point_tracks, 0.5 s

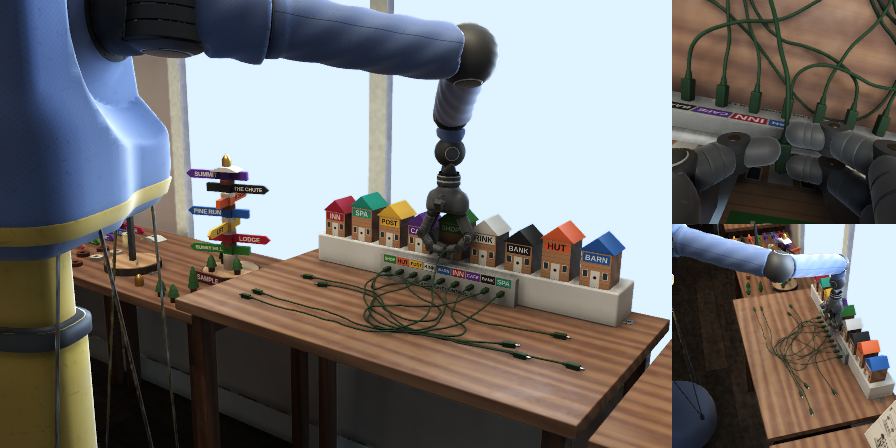R 284 75 1901, -1 97 24, -86 -13 49, 4, tips 0 -14 159, 15 11 160, -15 13 160. Base. Camera 649, 0 -97 -25
0: (446.5, 206.6, 1.872)
1: (448.8, 252.4, 1.895)
2: (440.2, 251.0, 1.907)
3: (0.000, -0.014, 0.159)
4: (0.015, 0.011, 0.160)
5: (-0.015, 0.013, 0.160)
base: (0.000, 0.000, 0.000)

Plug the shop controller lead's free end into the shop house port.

0: (447.8, 206.3, 1.878)
1: (449.3, 251.9, 1.901)
2: (442.1, 250.8, 1.911)
3: (0.000, 0.001, 0.148)
4: (0.015, -0.001, 0.153)
5: (-0.015, -0.001, 0.153)
